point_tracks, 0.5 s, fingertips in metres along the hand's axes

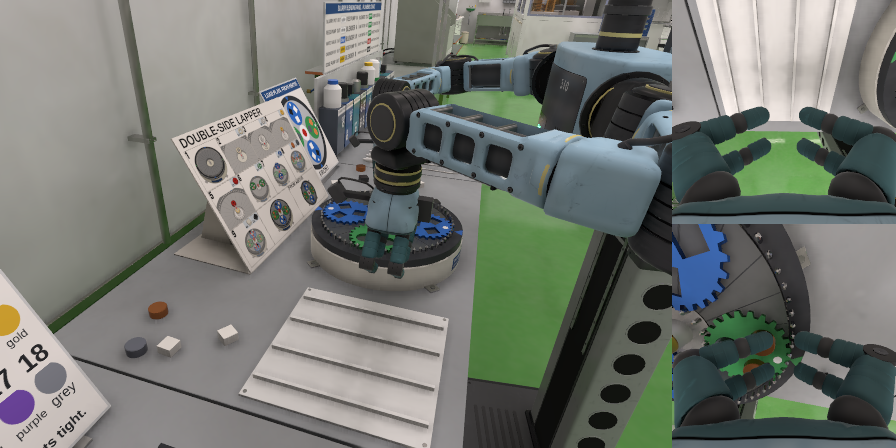R 118 -94 1065, -3 88 47, 0 -47 88, 18, tips 19 -17 108, 19 17 108, -19 17 108, -19 -17 108. L 74 68 621, -3 88 47, 30 -44 84, 25, tips 19 21 110, 19 -21 109, -19 -21 109, -19 21 109. Base. Camera 503, 3 -88 -47
0: (387.0, 137.6, 1.009)
1: (383.6, 188.0, 1.048)
2: (382.2, 182.1, 1.081)
3 thumb: (0.019, -0.017, 0.108)
4 index: (0.019, 0.017, 0.108)
5 middle: (-0.019, 0.017, 0.108)
6 ring: (-0.019, -0.017, 0.108)
10: (394.4, 194.6, 0.564)
11: (389.4, 262.3, 0.640)
12: (383.1, 279.1, 0.602)
13 thumb: (0.019, 0.021, 0.110)
14 index: (0.019, -0.021, 0.109)
15 middle: (-0.019, -0.021, 0.109)
16 ring: (-0.019, 0.021, 0.109)
base: (0.000, 0.000, 0.000)

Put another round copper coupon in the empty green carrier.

0: (375.9, 125.4, 1.133)
1: (370.5, 171.0, 1.171)
2: (375.2, 165.7, 1.209)
3 thumb: (0.019, -0.021, 0.109)
4 index: (0.019, 0.021, 0.109)
5 middle: (-0.019, 0.021, 0.109)
6 ring: (-0.019, -0.021, 0.109)
10: (394.5, 194.0, 0.565)
11: (389.5, 261.8, 0.641)
12: (383.2, 278.6, 0.602)
base: (0.000, 0.000, 0.001)
